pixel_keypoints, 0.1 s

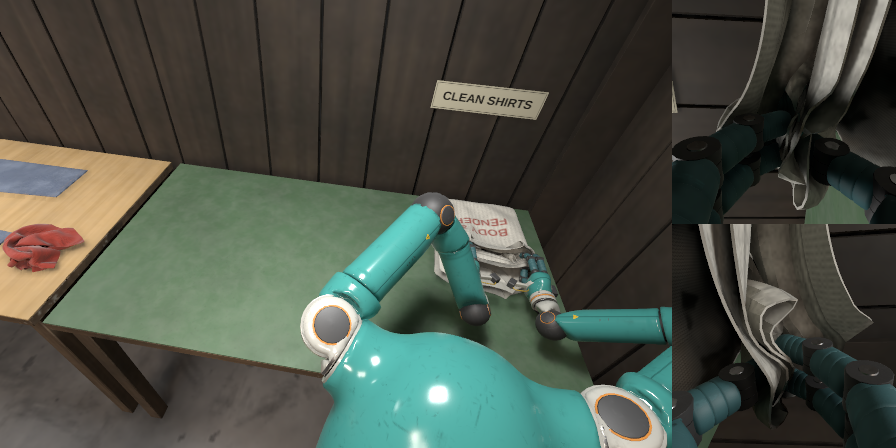R 565 103 1027, 16 -61 77, 6 -77 -63, 0, tips 0 -13 142, 12 2 147, -12 3 147. L 379 67 1037, 14 -64 75, -6 75 66, 1, tips 0 14 144, 12 -3 147, -12 -5 147. Base. Camera 1652, 5 -72 -69

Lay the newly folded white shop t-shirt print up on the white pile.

R700599500686558503690548497t500525486i500474484m500475485 L630580500623536497624532503t500470483i500525485m500525484 B500500500
